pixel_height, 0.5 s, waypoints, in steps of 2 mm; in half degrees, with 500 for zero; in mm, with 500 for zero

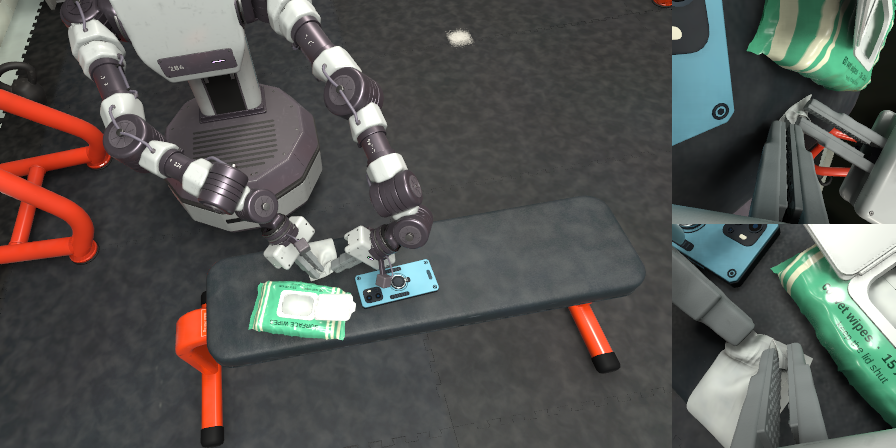R -97 907 433, 50 81 -31, -50 -2 -86, 9. L -68 899 444, -76 65 -7, -65 -76 5, 2. Camera 1301, -6 85 53, 100 7 0

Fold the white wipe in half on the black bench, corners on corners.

R317275197503504499505 L331267201500500500499
